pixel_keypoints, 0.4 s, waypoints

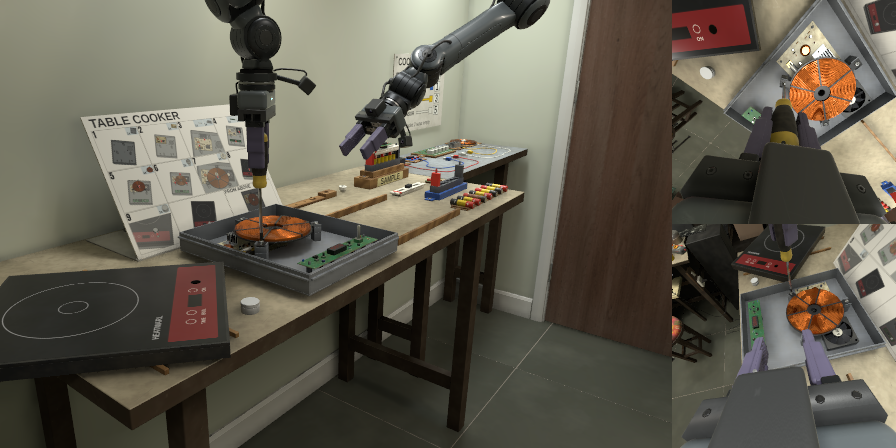R 42 -157 1137, -57 70 -43, -74 -21 64, 46. L -140 -117 981, -2 95 31, 6 -31 95, 30. Base. Camera 1195, 2 -95 -30

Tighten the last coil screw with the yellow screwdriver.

R549335500531390500507384500 L421305501424404487421407516 B500500500
